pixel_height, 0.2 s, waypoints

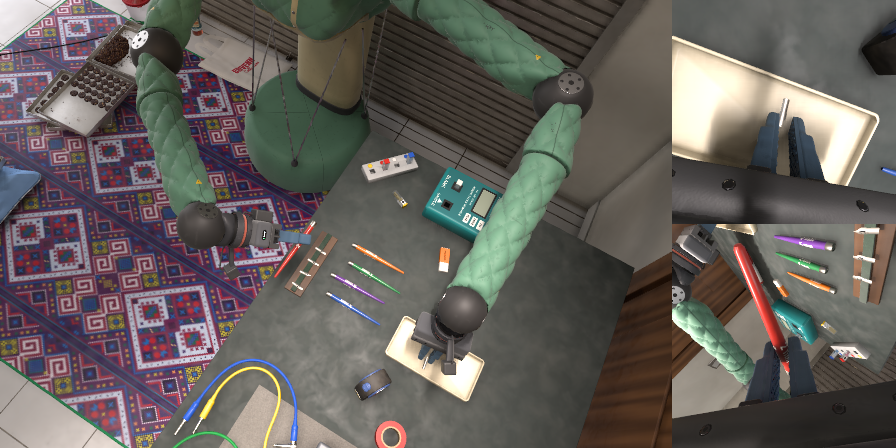R 9 933 421, 89 43 10, -43 78 44, 10. L 289 1084 221, -9 97 -22, -92 0 38, 12. Camera 1102, 7 90 44, 100 -8 0

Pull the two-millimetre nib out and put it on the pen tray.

R302238169500500500490 L428353037
